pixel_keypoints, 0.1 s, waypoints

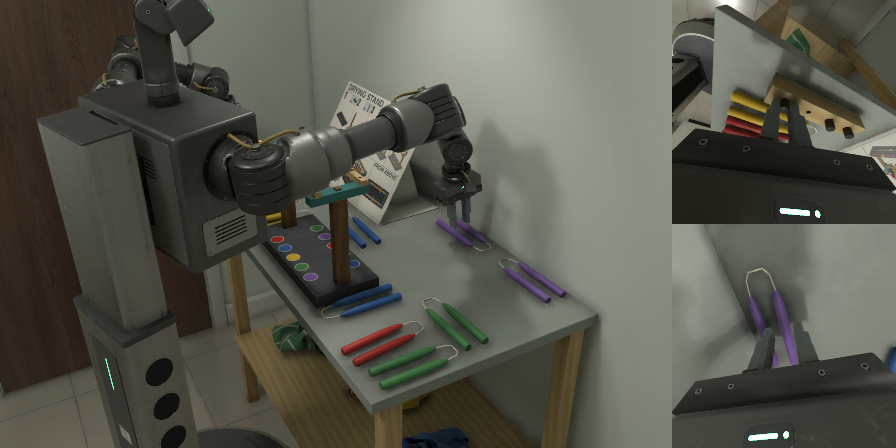R 308 -9 1731, 15 84 53, -88 36 -31, 28. L -270 -133 2039, 24 94 26, 74 -35 57, 12. Base. Camera 904, -4 -87 -48

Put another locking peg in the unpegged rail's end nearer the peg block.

R619431500630488500614498500 L396362495410420494404423497
